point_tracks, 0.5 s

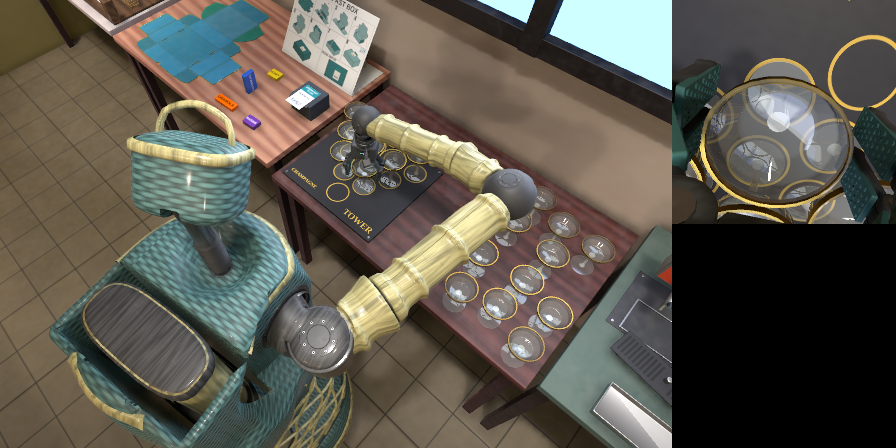R 93 -178 1472, 2 53 85, -97 -21 16, 91. Base. Camera 1279, -3 -53 -85
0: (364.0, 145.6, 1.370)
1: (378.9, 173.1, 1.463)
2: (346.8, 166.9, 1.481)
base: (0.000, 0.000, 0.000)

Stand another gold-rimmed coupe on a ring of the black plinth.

0: (363.9, 146.7, 1.373)
1: (381.0, 174.3, 1.465)
2: (344.6, 167.5, 1.484)
